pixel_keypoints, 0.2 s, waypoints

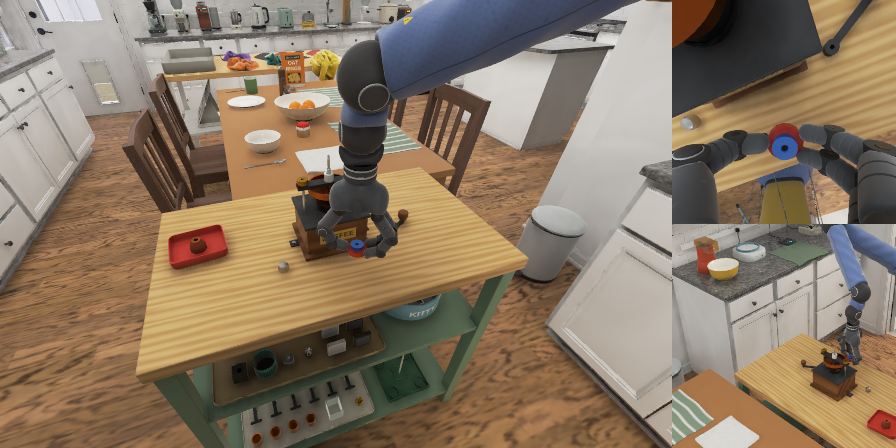R 44 56 664, 1 79 62, 99 7 -10, 32, tips 0 -28 158, 15 26 160, -15 26 160. Base. Head -3 38. Camera 526, 0 -79 -62

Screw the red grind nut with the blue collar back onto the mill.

R520427460508503461526503468t500506498i500494498m500495498 B500500500 E501500
